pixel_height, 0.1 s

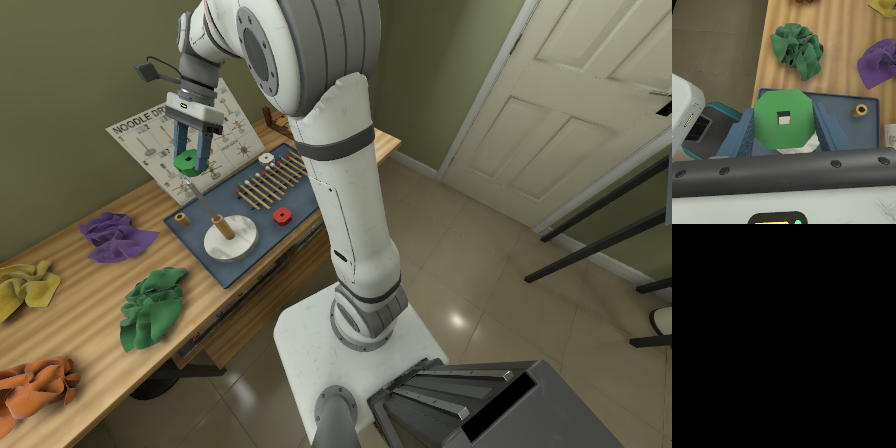R -322 335 390, -32 77 -55, -86 0 50, 58. Base. Camera 673, 0 84 55, 100 0 0

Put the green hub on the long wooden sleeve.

R178165331497517502490 B500500500
